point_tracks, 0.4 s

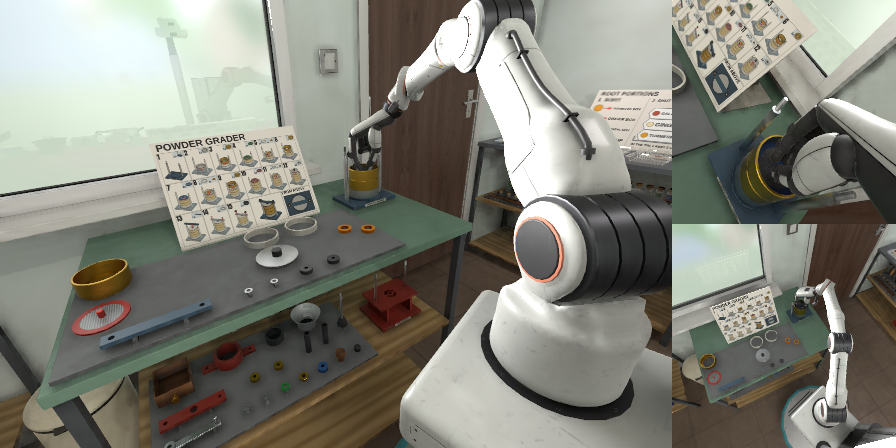R 99 -192 1036, 3 90 44, -89 -18 42, 2, tips 22 57 176, 34 79 178, 9 82 177, -14 58 86, -31 57 78. Base. Camera 392, -6 -90 -43
0: (364.4, 130.2, 0.983)
1: (367.0, 166.9, 1.031)
2: (361.0, 166.3, 1.040)
3: (0.022, 0.057, 0.176)
4: (0.034, 0.079, 0.178)
5: (0.009, 0.082, 0.177)
6: (-0.014, 0.058, 0.086)
7: (-0.031, 0.057, 0.078)
base: (0.000, 0.000, 0.000)

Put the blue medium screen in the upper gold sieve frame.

0: (364.4, 129.0, 0.981)
1: (367.6, 165.8, 1.028)
2: (360.5, 165.1, 1.039)
3: (0.022, 0.056, 0.177)
4: (0.034, 0.082, 0.178)
5: (0.009, 0.083, 0.177)
7: (-0.030, 0.057, 0.077)
